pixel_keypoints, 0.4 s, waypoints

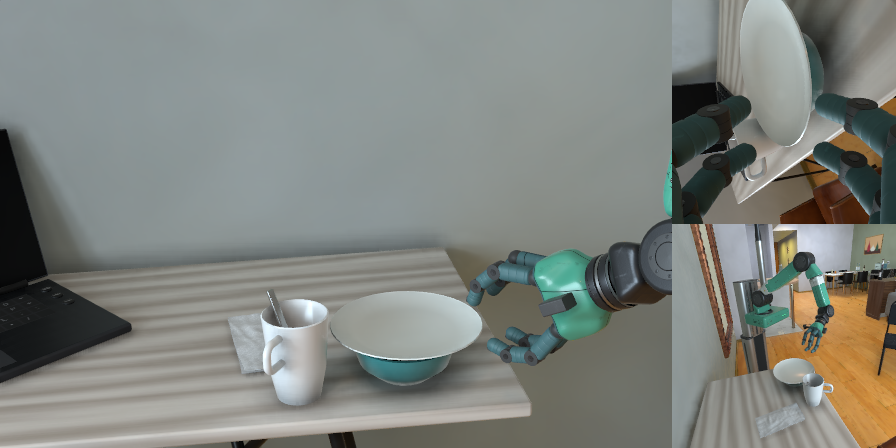R 186 105 1035, -59 29 75, 39 92 -4, 40, tips 18 -28 147, 18 28 147, -18 28 146, -18 -28 147. Camera 1334, -4 -94 -34

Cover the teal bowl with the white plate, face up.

done
